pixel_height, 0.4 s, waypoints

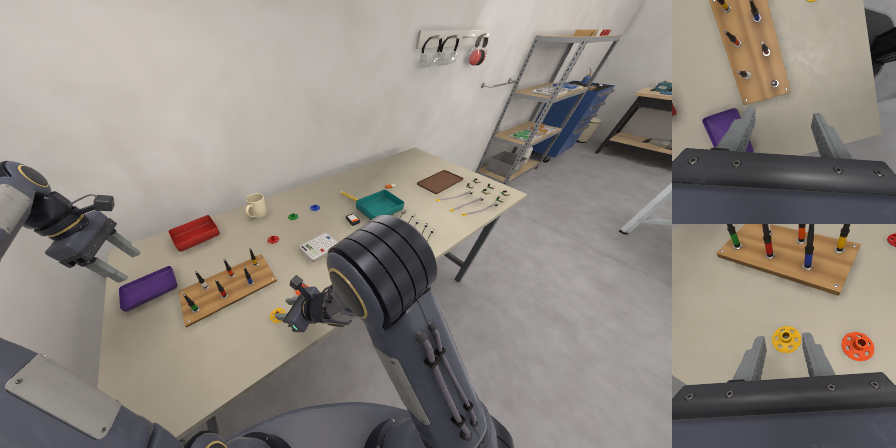R -150 628 341, -70 64 33, 43 0 91, 42. L -489 417 339, 25 97 7, 26 0 -97, 66. Base. Camera 703, 0 65 76, 100 0 0

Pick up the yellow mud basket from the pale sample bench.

R281309060 L125263286 B500500500
